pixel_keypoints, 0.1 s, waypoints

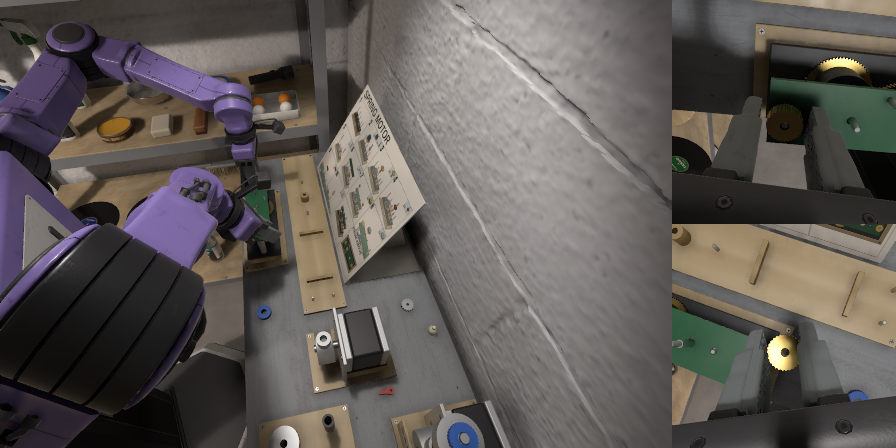R -143 15 698, 39 28 88, 65 59 -47, 24. L -218 -131 869, 2 61 80, 11 79 -60, 35. Base. Camera 721, -2 -61 -79

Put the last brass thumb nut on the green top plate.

R388478539414493536426504547 L407371500417438497418413503 B500500500
